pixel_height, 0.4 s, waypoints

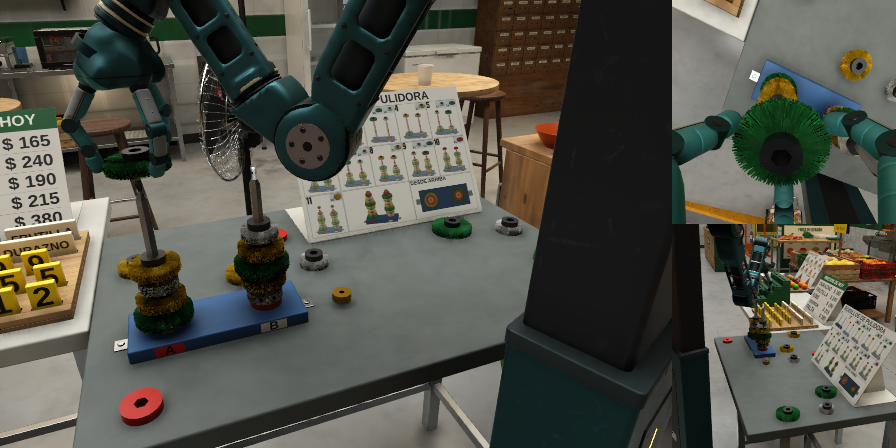R -257 178 591, 0 100 1, 96 0 27, 77, tips 0 -49 152, 39 23 152, -39 23 152. Base. Camera 452, -1 42 91, 100 2 0

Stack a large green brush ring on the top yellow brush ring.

R140185239500500500485t500517497i478488494m522488494 B500500500
